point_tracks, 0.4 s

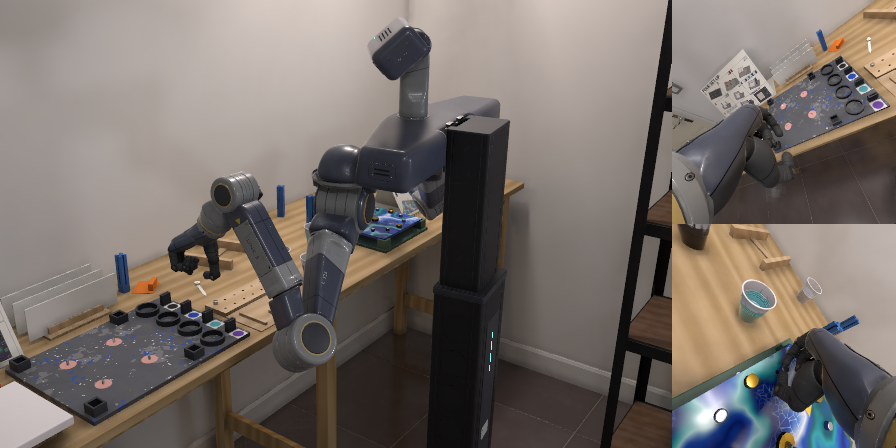R 39 -9 2447, 0 93 36, -100 -4 9, 2, tips 17 34 106, 18 57 108, 7 45 63, -11 43 56, -22 42 51. L -276 109 1534, 0 93 37, 88 17 -45, 15, tips 17 -26 107, 17 -68 108, 6 -44 74, -10 -40 66, -21 -39 60. Base. Camera 934, 0 -93 -36
0: (347.8, 184.5, 2.404)
1: (350.9, 220.4, 2.446)
2: (343.9, 220.1, 2.448)
3: (0.017, 0.034, 0.106)
4: (0.018, 0.057, 0.108)
5: (0.007, 0.045, 0.063)
6: (-0.011, 0.043, 0.056)
7: (-0.022, 0.042, 0.051)
10: (192.9, 221.7, 1.490)
11: (204.0, 279.5, 1.526)
12: (190.0, 275.9, 1.542)
13: (0.017, -0.026, 0.107)
14: (0.017, -0.068, 0.108)
15: (0.006, -0.044, 0.074)
16: (-0.010, -0.040, 0.066)
17: (-0.021, -0.039, 0.060)
base: (0.000, 0.000, 0.000)

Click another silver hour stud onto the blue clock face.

0: (347.9, 185.0, 2.404)
1: (350.7, 220.9, 2.447)
2: (344.3, 220.6, 2.449)
3: (0.018, 0.039, 0.103)
4: (0.019, 0.050, 0.105)
6: (-0.010, 0.043, 0.056)
7: (-0.021, 0.042, 0.051)
10: (192.9, 221.7, 1.490)
11: (204.1, 279.5, 1.526)
12: (190.0, 275.8, 1.542)
15: (0.006, -0.044, 0.073)
